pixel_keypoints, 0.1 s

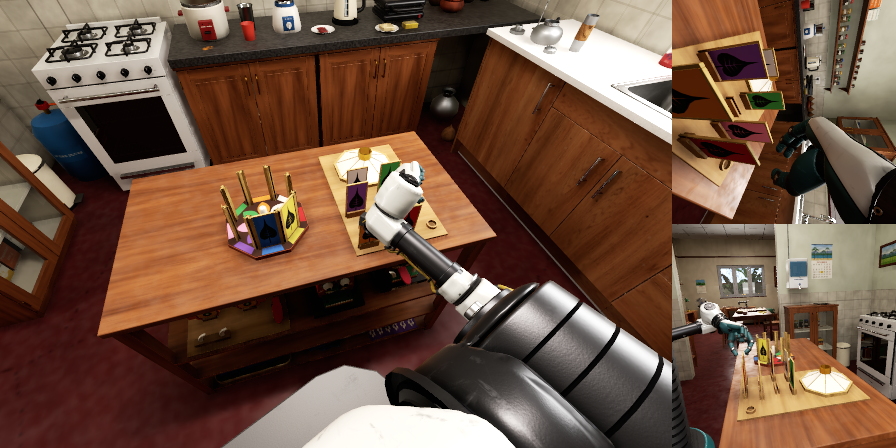R 211 -80 779, 66 26 70, -28 -78 56, 24, tips 15 28 124, 24 66 125, 6 66 125, -10 41 66, -21 39 59. Base. Head -35 50. Camera 1542, 0 -64 -77

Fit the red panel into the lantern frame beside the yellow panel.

R553442533581476527573455532t500499500i500500500m500501500r500500500l500500500 B500500500
